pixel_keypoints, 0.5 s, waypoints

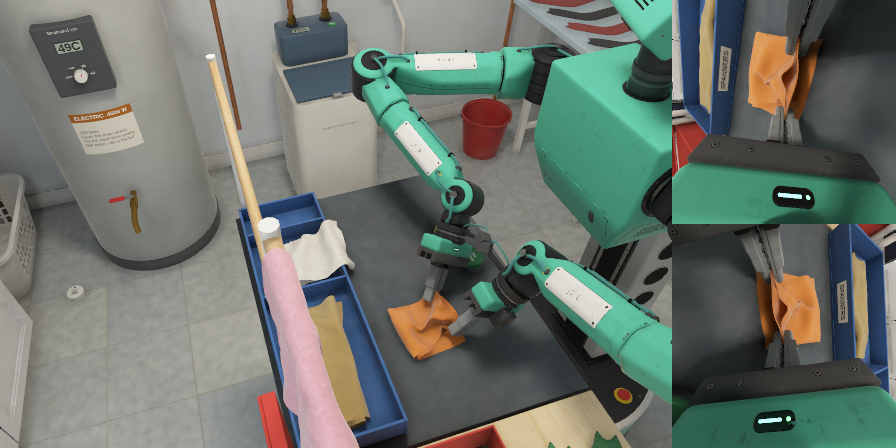R 194 146 1097, -29 95 10, -74 -16 -65, 3. L 234 202 1037, -59 63 51, 74 17 65, 3. Base. Camera 923, -5 -70 -71

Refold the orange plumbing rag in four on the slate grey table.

R615520483603601501592601495 L664598491629651502617651497 B500500500
